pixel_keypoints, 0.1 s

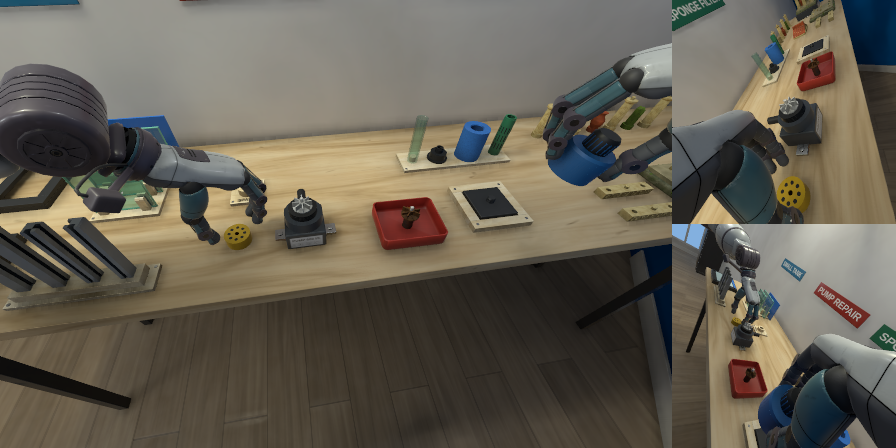R 333 -91 369, -18 56 80, -86 -49 14, 49, tips 21 22 153, 30 93 155, 5 91 155. L -179 -1 484, 0 66 75, -76 49 -43, 58, tips 21 -19 154, 30 -98 155, 6 -98 155. Camera 1264, 0 -66 -75

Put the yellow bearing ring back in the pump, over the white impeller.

R854259500766411503726383497t504545486i500471492m502483495 L378427529382520529417491519t500495500i500505500m500505500
